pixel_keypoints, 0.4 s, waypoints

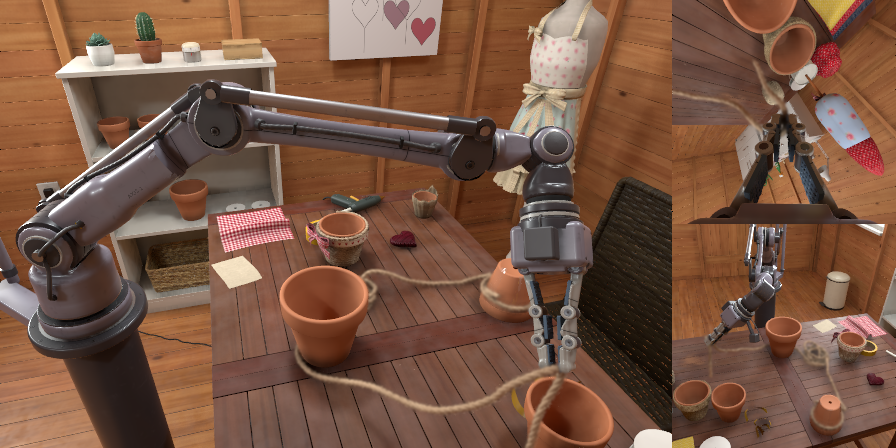R 245 145 492, -3 98 -18, 76 -9 -64, 7. Camera 638, 0 -86 -51

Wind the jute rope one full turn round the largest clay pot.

R659519619648652666663656679
